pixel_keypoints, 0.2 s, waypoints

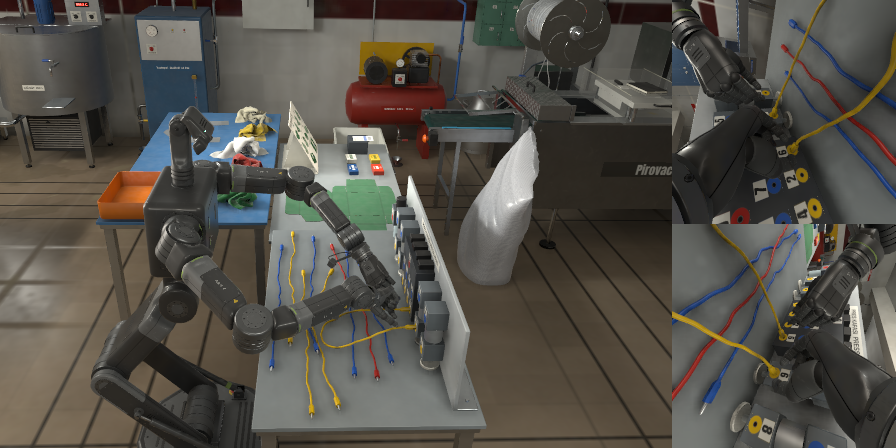R 172 282 1741, 64 70 32, 4 -45 89, 12, tips 15 27 125, 15 66 125, 6 44 75, -9 40 66, -21 39 60. L 167 228 1876, 63 63 45, -10 -51 85, 12, tips 15 -28 125, 15 -66 126, 7 -43 75, -10 -40 66, -21 -39 59. Base. Camera 1181, 3 -88 -48

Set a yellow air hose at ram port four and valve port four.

R525595488550646479551634484t500500500i499500500m500500500r500500499l500500500 L521558501542585504545591509t500500500i500499500m500500500r500500500l500500500 B500500500
